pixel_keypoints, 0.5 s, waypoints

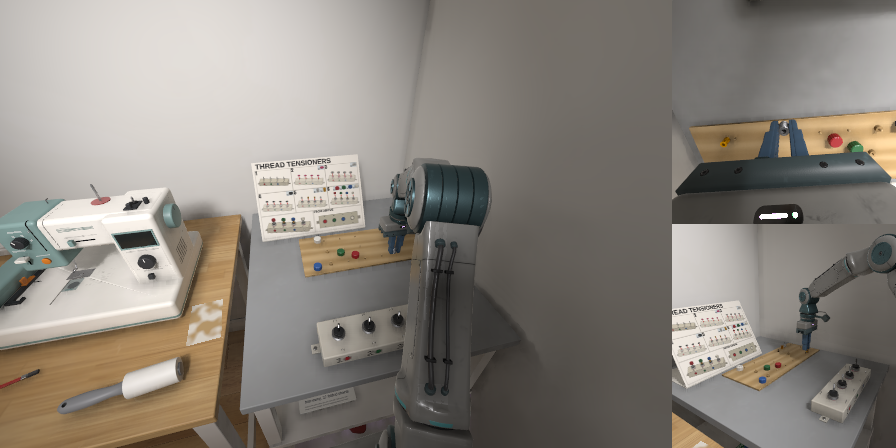R 189 81 836, -1 81 58, -97 12 -19, 13. Base. Camera 633, 0 -82 -57

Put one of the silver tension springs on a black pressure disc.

R535520280535573298527575300 B500500500
